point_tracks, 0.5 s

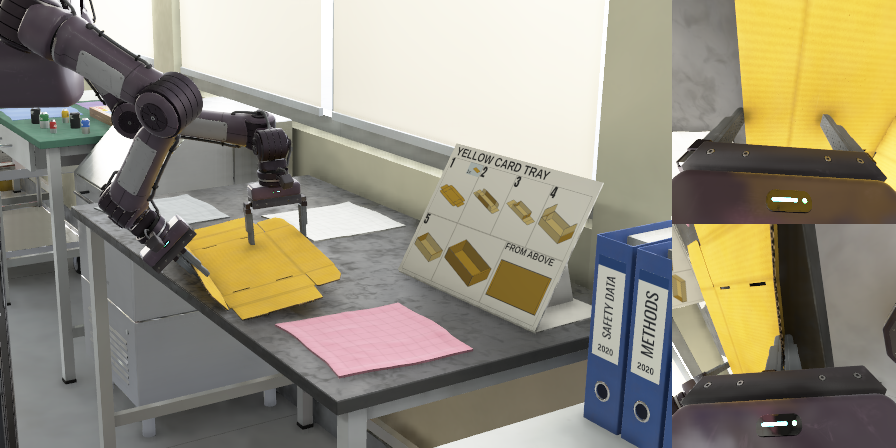R -276 101 2156, 65 63 41, -69 73 -3, 2. L -132 25 2359, 5 95 30, -95 14 -29, 109. Base. Camera 1523, 0 -96 -28
0: (158.4, 235.4, 2.106)
1: (204.3, 268.2, 2.156)
2: (196.9, 276.1, 2.156)
10: (272.5, 182.5, 2.323)
11: (248.5, 238.2, 2.340)
12: (303.9, 229.7, 2.377)
base: (0.000, 0.000, 0.000)

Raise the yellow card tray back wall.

0: (164.5, 231.1, 2.111)
1: (207.5, 267.3, 2.160)
2: (200.3, 274.0, 2.159)
10: (277.8, 172.4, 2.330)
11: (251.6, 227.1, 2.345)
12: (306.8, 221.3, 2.383)
